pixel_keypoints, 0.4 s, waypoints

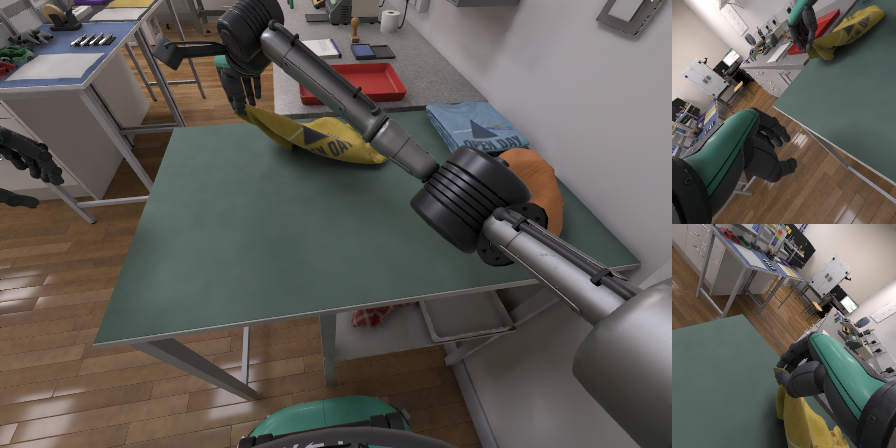R -188 -227 530, -11 47 88, -49 -79 36, 0, tips 18 46 121, 20 61 125, 4 58 125, -13 54 122, -27 56 109. L -428 -52 390, 3 49 87, -27 85 -46, 27, tips 15 -26 125, 21 -67 125, 4 -68 125, -13 -68 121, -28 -70 109. Base. Head -8 45. Camera 1298, 2 -62 -78

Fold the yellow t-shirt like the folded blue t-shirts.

R378283573396370557391358558t501520490i499482493m500493496r500500500l500501500 L115342501190466497217424503t500500500i500500500m500500500r500501500l500501500 B500500500 E499500
